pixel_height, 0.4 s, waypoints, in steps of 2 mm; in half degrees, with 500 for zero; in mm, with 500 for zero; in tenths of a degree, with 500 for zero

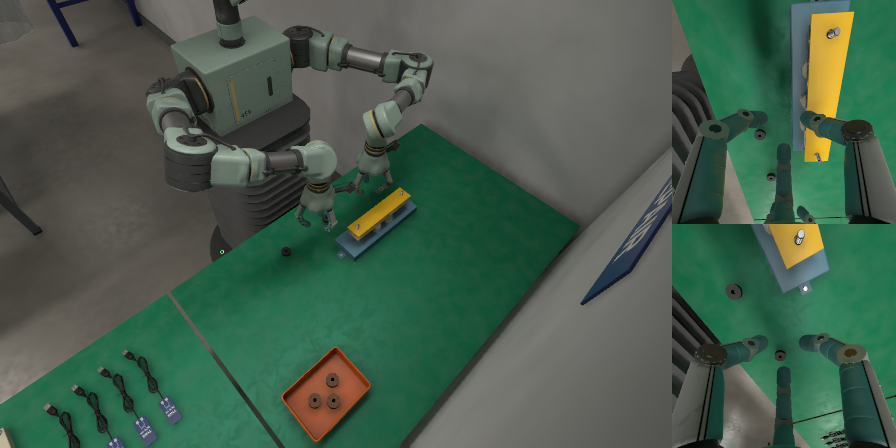R -12 841 616, 0 100 0, -22 0 -98, 42, tips 0 -29 146, 25 14 146, -25 14 146. L 137 839 750, 0 100 0, 94 0 -33, 43, tips 0 30 146, 26 -15 146, -26 -15 146. Base. Camera 1787, 4 81 59, 100 -4 0

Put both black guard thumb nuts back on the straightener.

R295227464500400501502t500499500i501501500m499500500 L339198452499408501501t500500501i500500501m500500501 B500500500
